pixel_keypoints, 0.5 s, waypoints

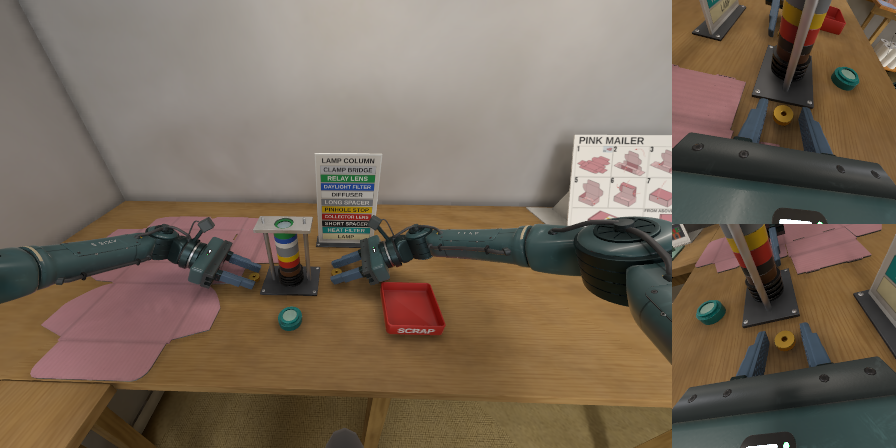R 2 115 604, -89 36 27, 3 -56 83, 42. L -199 123 591, 89 39 24, -3 56 -82, 42. Base. Camera 449, 0 -83 -56

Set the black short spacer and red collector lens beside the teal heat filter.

R540528443491574427492538460 L364526458412575444422538474 B500500500
